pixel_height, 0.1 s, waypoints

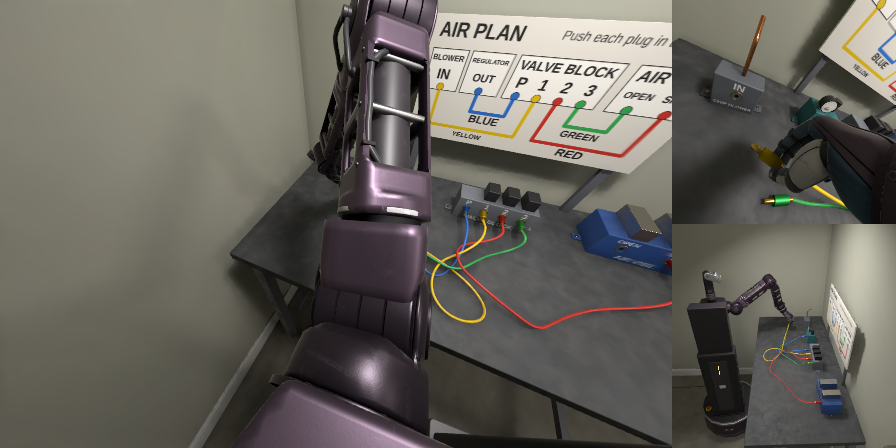R 37 447 527, -10 99 8, 79 3 61, 9, tips 13 27 104, 20 50 105, 6 47 105, -8 34 48, -18 35 43. Base. Head -71 48. Camera 532, 0 74 67, 100 0 0

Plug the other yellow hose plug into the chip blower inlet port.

R341193085498532503491t501516494i499493498m499491496r500501499l501499500 B500500500 E502500
